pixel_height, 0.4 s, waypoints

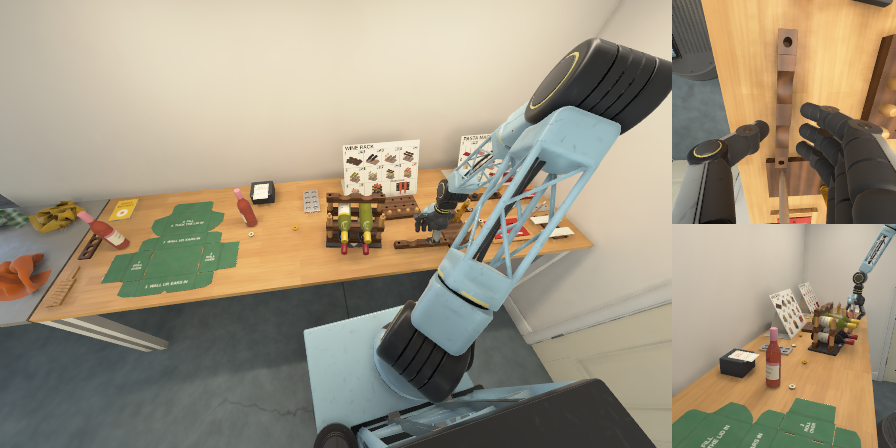R 412 823 600, 0 100 5, -8 -5 100, 40, tips 0 -32 175, 30 30 178, 0 31 178, -30 30 178. Base. Camera 922, 0 78 62, 100 0 0

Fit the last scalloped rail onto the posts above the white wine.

R421241029500500500497t500501500i500500500m500499500r500500500 B500500500
